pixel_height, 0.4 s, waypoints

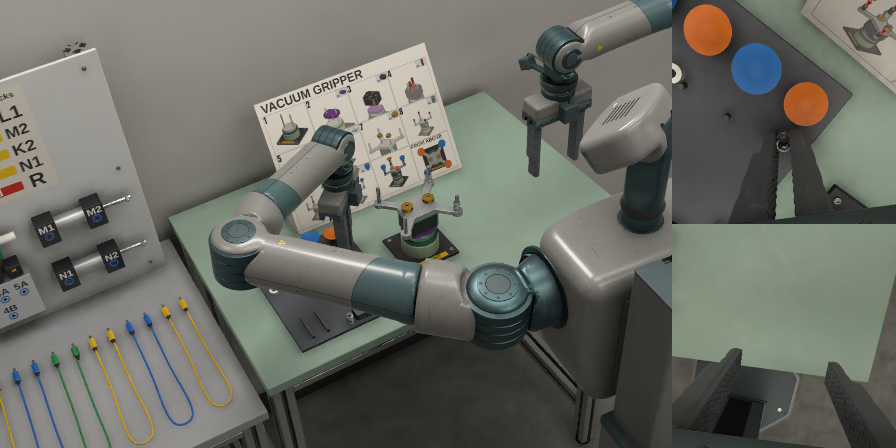R 311 1177 1439, 0 100 0, 89 0 45, 84. L -124 1322 1401, -1 100 0, 30 0 96, 13. Base. Camera 1355, -7 67 74, 99 11 0

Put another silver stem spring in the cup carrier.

R552160178 L365220103500500500488 B500500500
